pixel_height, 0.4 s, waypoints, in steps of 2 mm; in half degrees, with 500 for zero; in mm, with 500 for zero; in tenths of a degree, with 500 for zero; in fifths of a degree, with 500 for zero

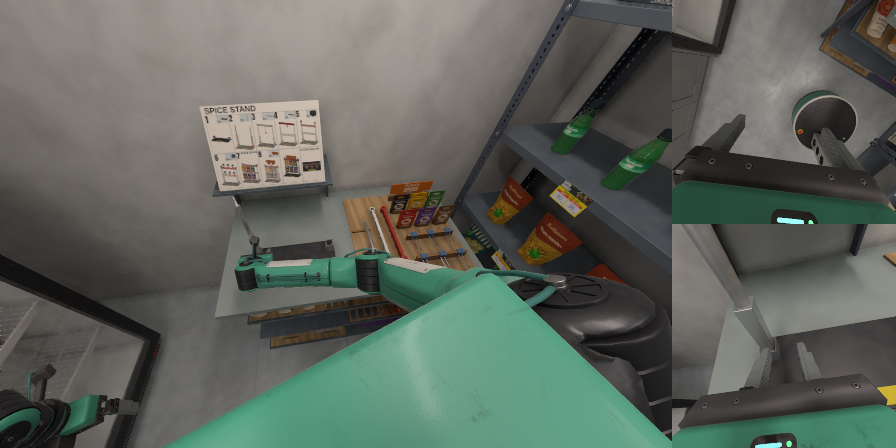R -282 728 488, -12 60 79, 99 0 15, 38. L -517 666 -6, 0 100 0, 90 0 43, 110. Base. Head -26 49. Camera 1688, 0 75 66, 100 0 0

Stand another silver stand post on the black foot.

R298251477450500492500 L101422511500500500500 B500500500 E501500
